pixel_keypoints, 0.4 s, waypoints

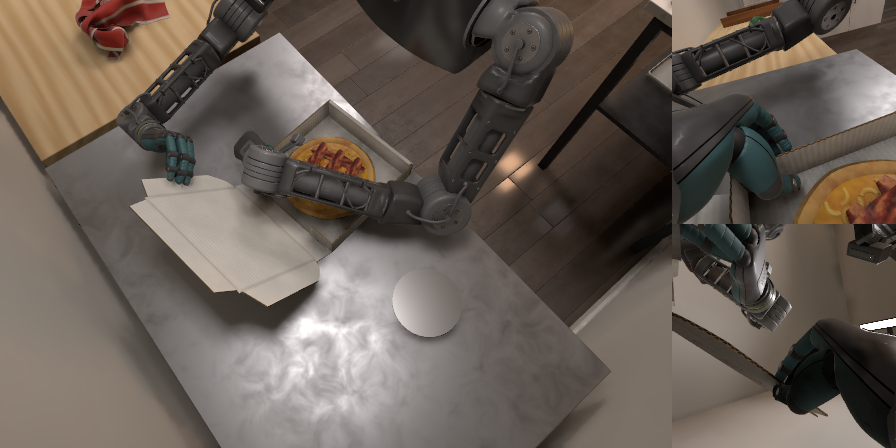R -305 -84 923, 23 91 -34, 71 -40 -58, 0, tips 16 41 122, 21 55 124, 5 57 124, -13 56 121. L -151 -154 1065, 23 12 96, 73 64 -26, 31, tips 15 -24 125, 21 -69 126, 4 -70 125, -12 -70 122. Base. Camera 1782, 0 -39 -92

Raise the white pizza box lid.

R338357499342438499348431499t502520491i499485494m499496499r500497499 L408363456442403458419374464t500510500i500490500m500490501r500490500 B500500500
